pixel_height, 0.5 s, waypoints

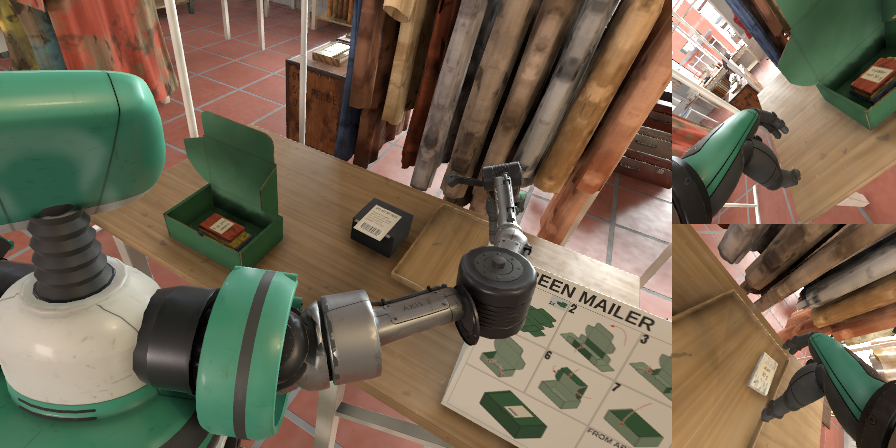R 440 607 716, 25 96 -12, 45 -1 89, 96, tips 15 -10 124, 24 104 125, 6 103 126, -10 40 66, -21 39 60. L -488 574 797, 8 99 11, -64 14 -76, 59, tips 14 -9 124, 24 -84 125, 6 -84 125, -9 -40 66, -22 -39 60. Base. Camera 714, 5 66 75, 100 -7 0

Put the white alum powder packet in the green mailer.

R504234066501500498500t500500500m500500500r500500500l500500500 L117170139500500500501t500500500i500501500m500500500l500500500 B500500500
